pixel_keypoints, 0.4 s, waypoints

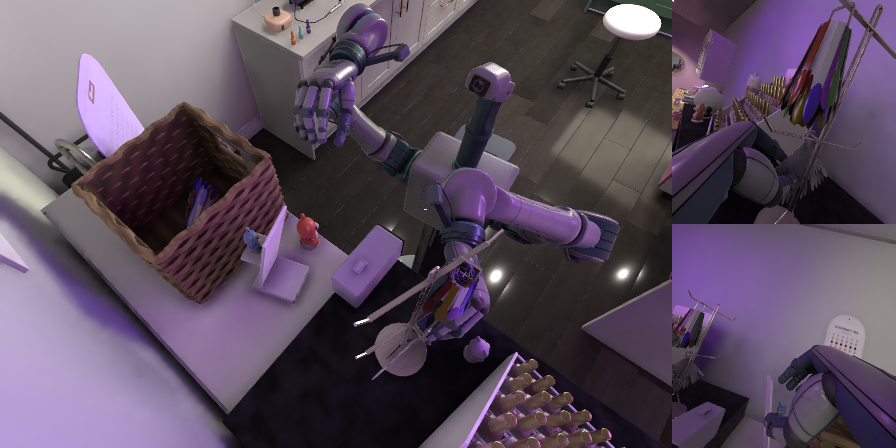R -11 -142 617, -6 99 16, -55 10 -83, 42, tips 15 19 122, 21 76 123, 4 76 123, -13 77 119, -27 78 107. L 126 149 533, -66 74 9, -54 -56 63, 1, tips 16 -41 122, 21 -60 122, 4 -53 124, -12 -51 119, -27 -54 107. Camera 2111, -5 -50 -86

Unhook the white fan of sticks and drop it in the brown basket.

R497253500502371497482366503t500500500i500500500m500500500r500500500l500500500 L649567500591661489598672489t500488495i500506499m501508496r500500500l500499501
